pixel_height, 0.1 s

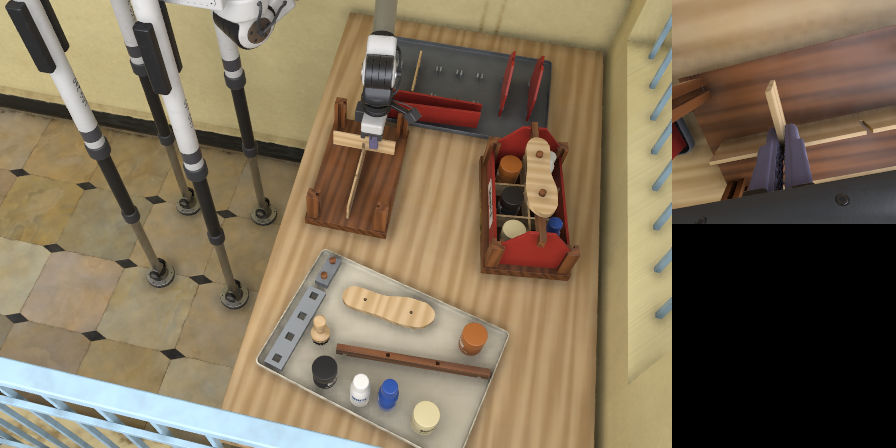R 88 1186 953, 0 100 0, -23 0 -97, 4. Base. Camera 1279, 0 85 52, 100 0 0

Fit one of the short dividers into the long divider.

R373148069500500500496
